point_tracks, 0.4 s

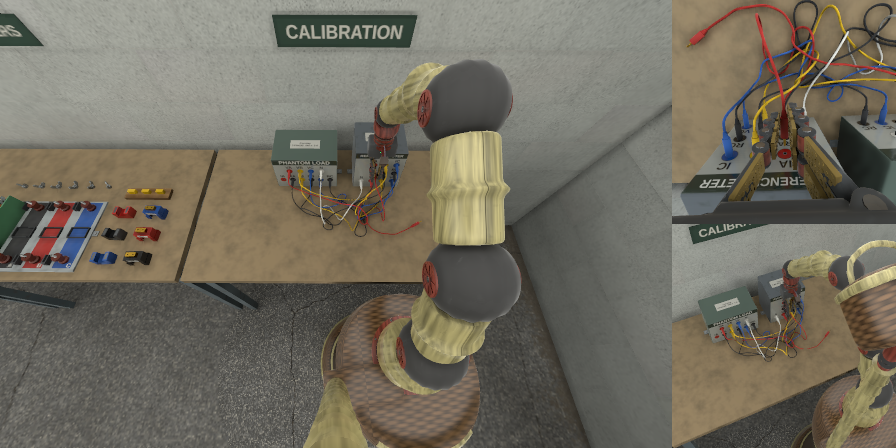R 151 -187 965, 0 47 89, -100 0 0, 10. Base. Camera 925, 0 -47 -88
0: (379.6, 151.4, 0.859)
1: (378.6, 173.9, 0.965)
2: (370.7, 173.9, 0.965)
base: (0.000, 0.000, 0.000)

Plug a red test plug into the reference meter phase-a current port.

0: (379.8, 151.2, 0.861)
1: (377.5, 173.7, 0.967)
2: (372.3, 173.7, 0.967)
